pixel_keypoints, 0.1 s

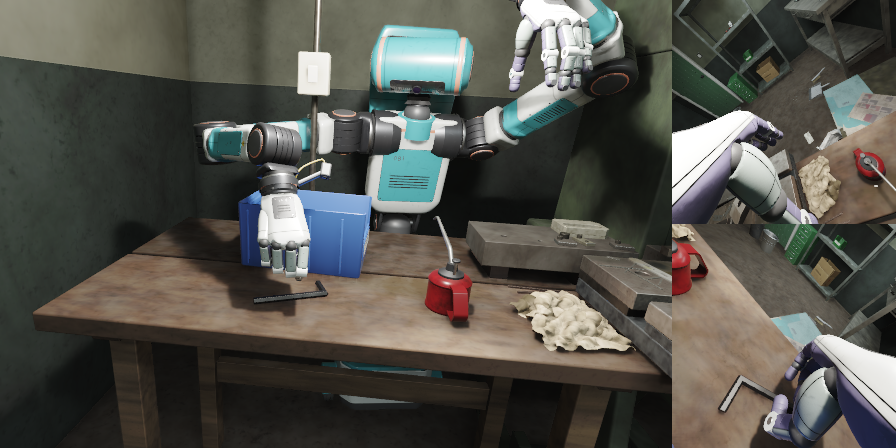R -66 87 650, -1 91 41, 23 40 -89, 7, tips 18 29 104, 18 66 105, 6 36 87, -9 31 78, -18 32 70. L 305 -218 608, -5 95 29, -7 -30 95, 93, tips 15 10 122, 21 -103 119, 4 -105 123, -13 -106 119, -28 -102 98. Camera 1036, 5 -95 -29

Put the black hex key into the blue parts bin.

R457482505458574507461590501t500500500i500500500m500500500r500500499l501500500 L712158500
